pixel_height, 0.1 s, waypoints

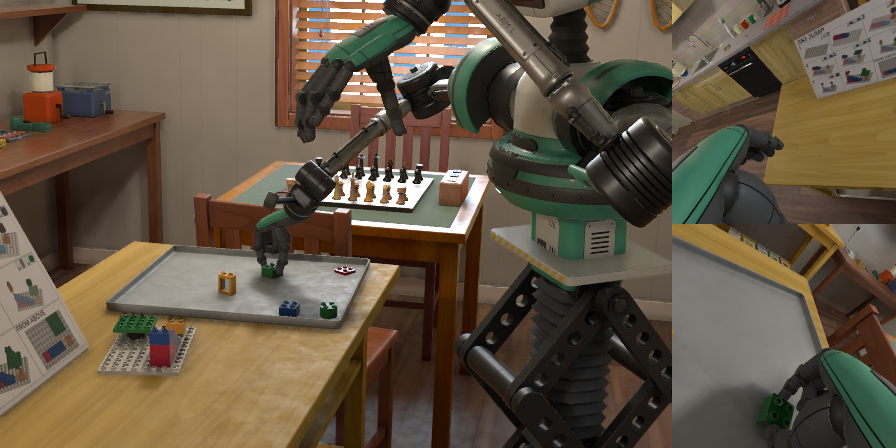R -119 611 1922, -1 100 1, -73 -1 68, 15, tips 15 25 124, 16 66 125, 7 44 72, -10 40 63, -21 39 58. L 23 197 1166, 0 100 0, 96 0 28, 96, tips 15 12 123, 21 -106 124, 4 -106 125, -13 -107 122, -28 -104 102. Base. Camera 637, 0 26 97, 100 -2 0

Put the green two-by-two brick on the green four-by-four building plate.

R271259038499499500485t502522493i503479492m500500498r500500498l501501498 L352127440500500500500 B500500500
